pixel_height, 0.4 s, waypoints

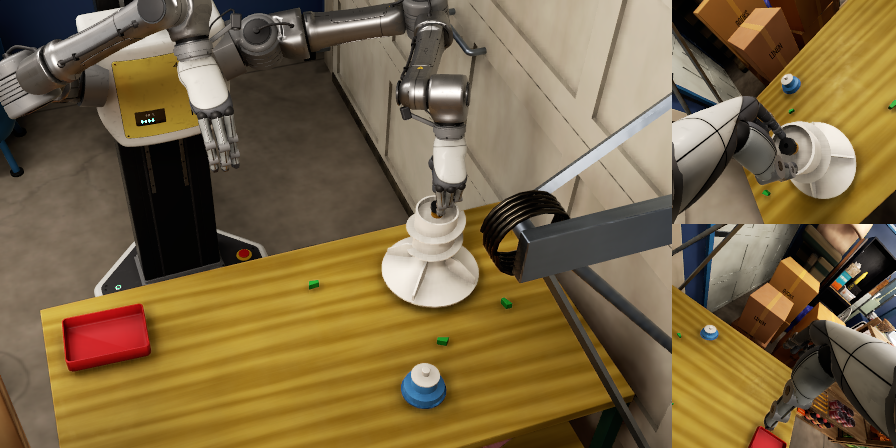R -189 1016 1226, 0 100 0, 35 0 -94, 104, tips 9 -10 133, 25 112 135, 7 113 135, -11 113 131. L 227 1314 1400, -2 98 20, -10 -20 97, 25, tips 14 -23 134, 16 -82 136, 7 -47 80, -11 -43 71. Base. Camera 1544, 1 70 71, 100 -1 0

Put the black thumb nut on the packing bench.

R220139528500500500500 L438204219478488496494t500494500i500500500m500500500r500500500 B500500500
